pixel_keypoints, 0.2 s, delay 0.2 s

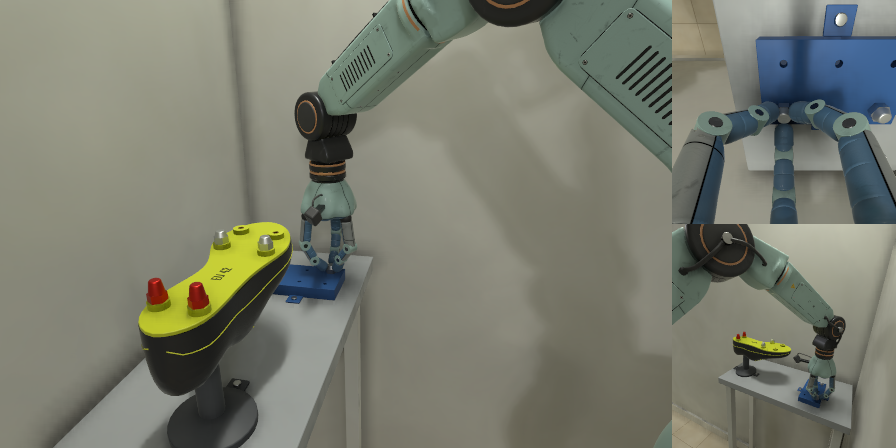R -9 66 773, 3 94 35, -72 -22 66, 12, tips 0 -14 147, 12 7 147, -12 7 147. Base. Camera 368, -3 -94 -34

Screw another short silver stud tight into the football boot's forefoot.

R492456500498556505490552495t500508497i490494496m509494495
